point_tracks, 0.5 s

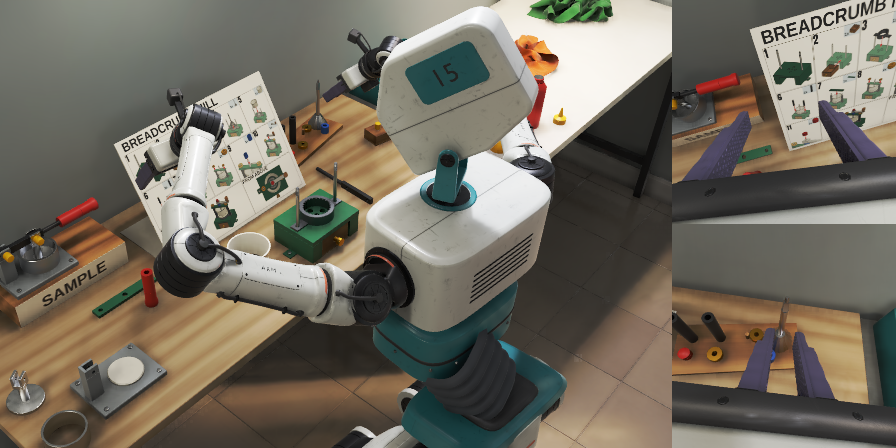R -9 -339 2142, -54 25 81, 66 -47 58, 24. L -346 -101 1645, -44 27 86, 76 -40 51, 88. Base. Camera 1231, 2 -77 -64
0: (357.3, 74.8, 2.045)
1: (325.9, 96.1, 2.129)
2: (337.2, 89.7, 2.155)
10: (178.6, 151.6, 1.542)
11: (185.3, 162.5, 1.673)
12: (138.4, 182.4, 1.618)
base: (0.000, 0.000, 0.000)

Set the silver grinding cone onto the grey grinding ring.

0: (350.4, 79.2, 2.064)
1: (319.6, 100.1, 2.148)
2: (330.8, 93.7, 2.174)
